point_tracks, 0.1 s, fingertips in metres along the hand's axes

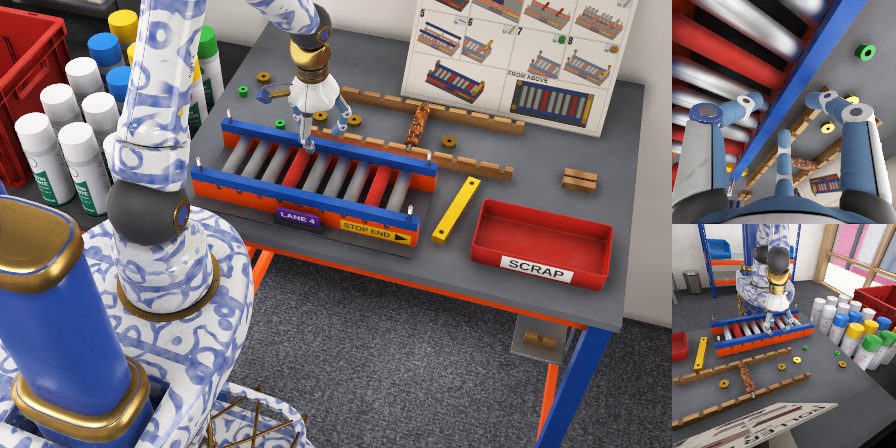R -37 -171 1472, 3 61 79, 30 -76 57, 55, tips 0 -35 147, 31 18 147, -31 18 147. Base. Camera 1077, -1 -66 -75
0: (312.2, 84.9, 1.376)
1: (309.1, 146.3, 1.450)
2: (321.7, 118.7, 1.493)
3 thumb: (0.000, -0.035, 0.147)
4 index: (0.031, 0.018, 0.147)
5 middle: (-0.031, 0.018, 0.147)
base: (0.000, 0.000, 0.000)

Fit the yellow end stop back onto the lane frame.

0: (316.7, 73.9, 1.354)
1: (311.6, 136.6, 1.428)
2: (327.7, 110.3, 1.469)
4 index: (0.030, 0.018, 0.147)
5 middle: (-0.030, 0.018, 0.147)
